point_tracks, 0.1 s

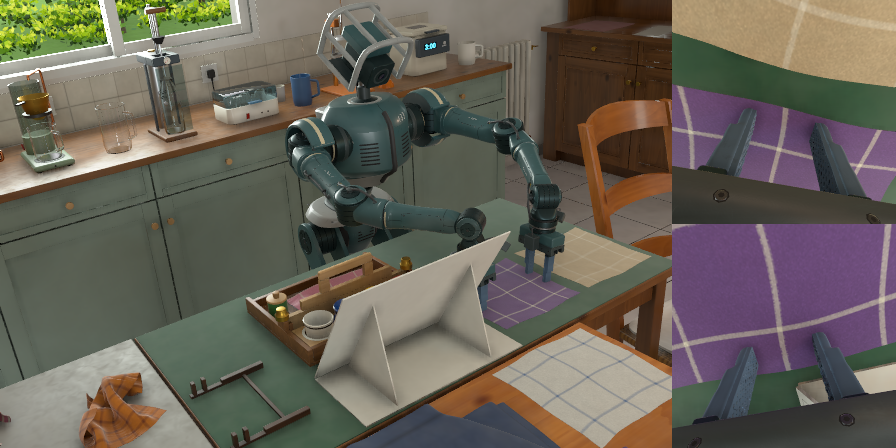R 336 187 1689, 12 90 42, 51 31 -80, 49. L 519 126 1786, 2 93 37, 52 31 -80, 49. Base. Camera 901, -9 -91 -41
0: (471.3, 256.6, 1.639)
1: (463.7, 294.5, 1.717)
2: (482.7, 305.8, 1.661)
10: (541.3, 228.7, 1.742)
11: (547.1, 276.8, 1.759)
12: (527.0, 267.1, 1.813)
base: (0.000, 0.000, 0.000)

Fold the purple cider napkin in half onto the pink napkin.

0: (471.6, 257.5, 1.639)
1: (464.9, 295.9, 1.714)
2: (482.0, 306.1, 1.664)
10: (541.5, 230.6, 1.743)
11: (546.1, 278.2, 1.763)
12: (527.8, 269.1, 1.813)
